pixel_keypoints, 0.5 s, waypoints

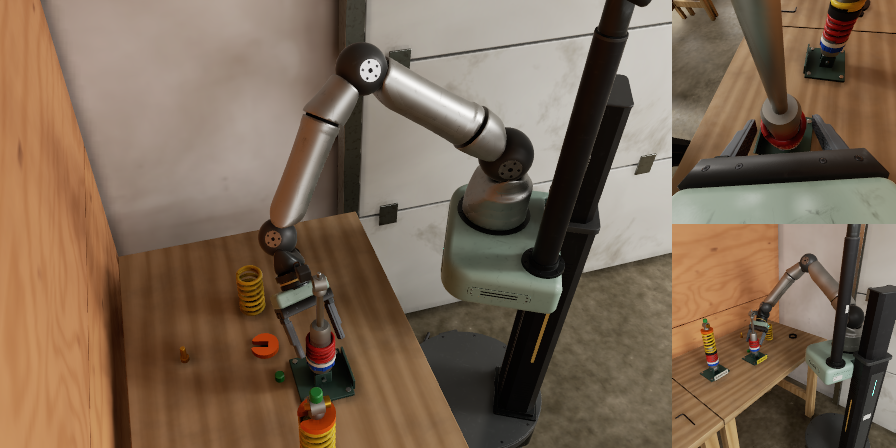R -32 233 1312, 37 93 2, -85 35 -39, 80. Base. Camera 1168, 0 -74 -67

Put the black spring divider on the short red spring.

R447513601484582594442602602 B500500500
